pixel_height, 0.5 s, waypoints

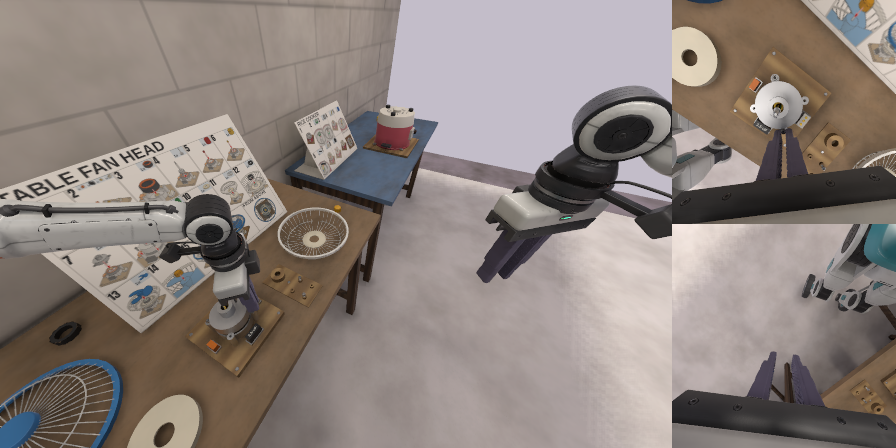R 288 341 238, 0 100 0, -98 0 -21, 28. L -193 486 253, 0 100 0, -29 0 96, 8. Base. Camera 569, 0 68 73, 100 0 0

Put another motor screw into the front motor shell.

R494271229 L252303079500500500492
